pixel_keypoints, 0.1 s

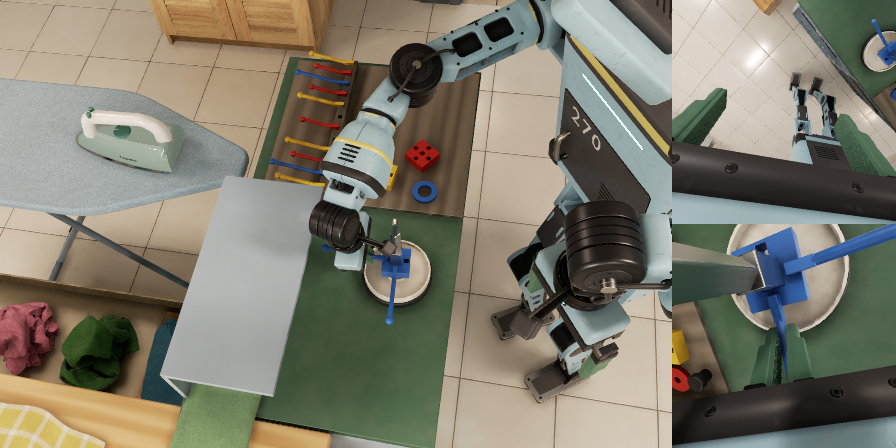R 65 65 1381, 33 32 89, -16 95 -28, 7. L 278 124 828, 10 49 87, -37 -79 49, 110. Base. Camera 1323, -10 -49 -87

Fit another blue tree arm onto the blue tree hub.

R513518500531531502529559499 L745589500 B500500500
